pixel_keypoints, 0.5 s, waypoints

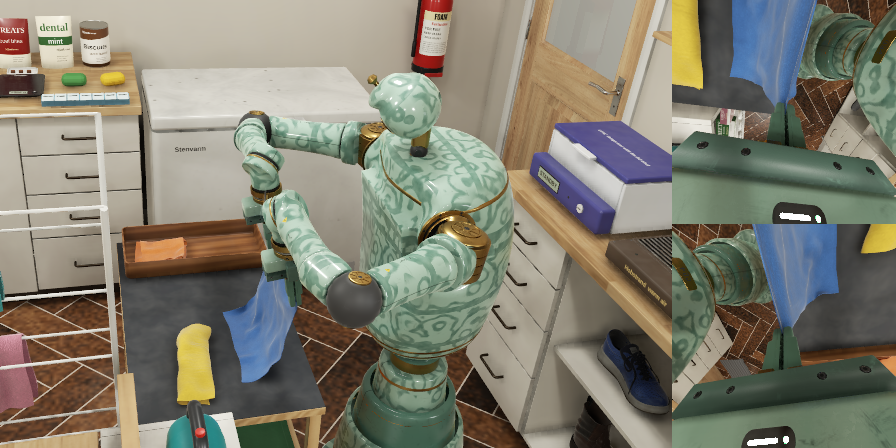R -147 43 1785, 5 84 53, -96 19 -22, 2. L -85 155 1597, 5 84 54, 96 -19 21, 2. Base. Camera 1132, 8 -86 -50

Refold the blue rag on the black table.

R441487518451549517445551519 L464567520475633519468636521 B500500500
